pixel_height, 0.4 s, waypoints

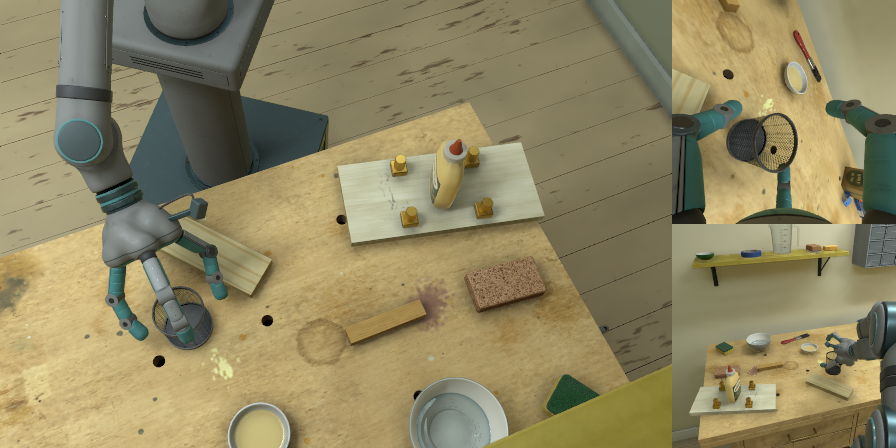R -206 910 255, 39 58 -71, -62 -41 -67, 129, tips 0 -74 179, 64 37 179, -64 37 179. Camera 1003, 2 91 41, 100 -2 0

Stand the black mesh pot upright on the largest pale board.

R180315090500500500485t500511500i490494500m510495500
